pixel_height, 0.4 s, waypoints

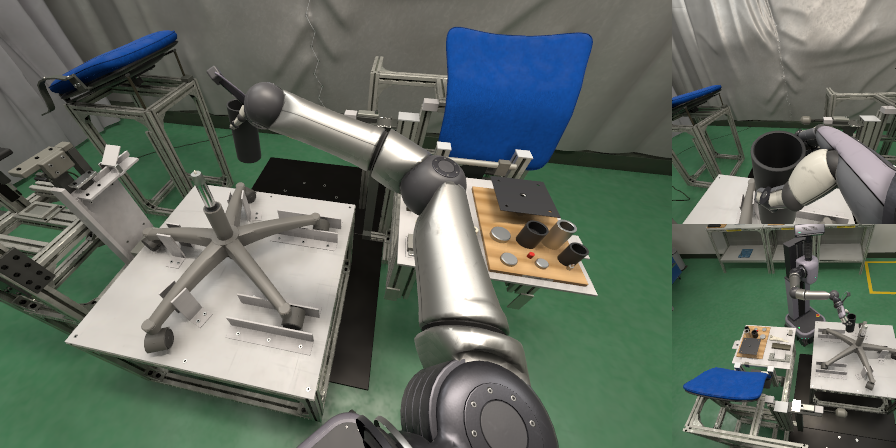R -211 299 587, -73 61 31, 39 0 92, 53, tips 12 7 104, 17 72 105, 3 73 105, -11 70 102. Base. Head -35 48. Camera 581, 0 74 67, 100 0 0

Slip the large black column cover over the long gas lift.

R199124281500481500485t500515499i500492500m500495499r501497500 B500500500
